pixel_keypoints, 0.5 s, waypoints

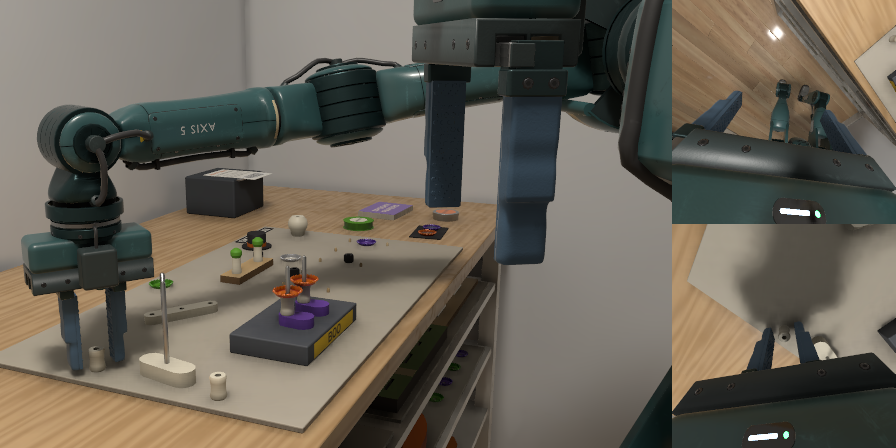R -236 125 709, -1 97 23, 85 -12 51, 29. L 73 -8 376, 0 97 24, -14 -23 96, 110. Base. Camera 1165, 0 -97 -24

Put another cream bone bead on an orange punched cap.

R252511499245692506276682492
